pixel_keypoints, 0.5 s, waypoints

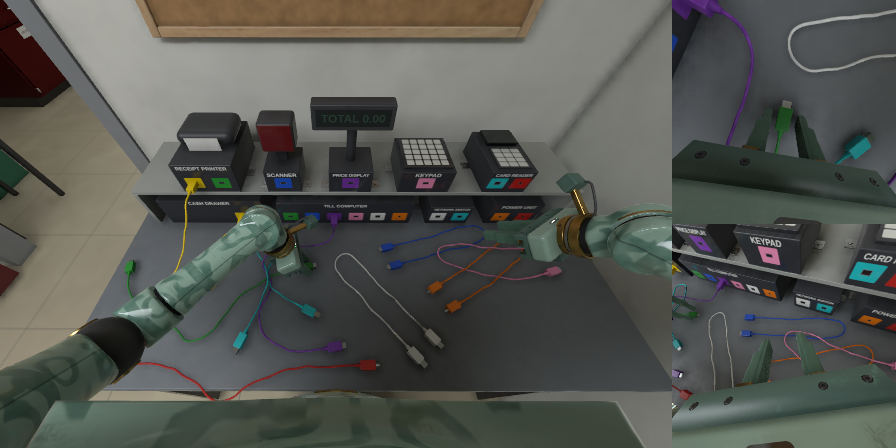R 333 14 531, -36 -3 93, 85 -43 31, 35. L -80 107 679, 34 48 81, 26 78 -57, 33. Base. Head 0 53. Camera 629, 0 -60 -80

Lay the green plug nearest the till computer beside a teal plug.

R729514500 L447532509470565521469555493 B500500499 E498499
